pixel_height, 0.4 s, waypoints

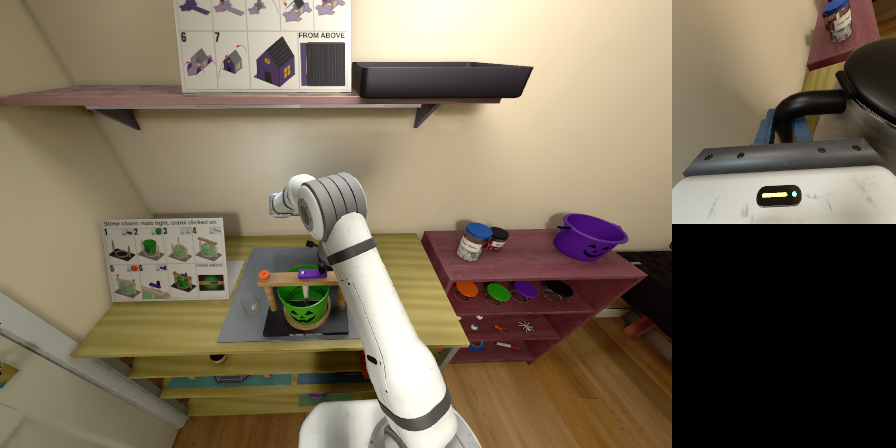R 0 471 706, 77 38 51, 31 46 -83, 23. Base. Camera 728, 0 61 79, 100 0 0

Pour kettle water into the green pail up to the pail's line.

R305206267497486498487 B500500500
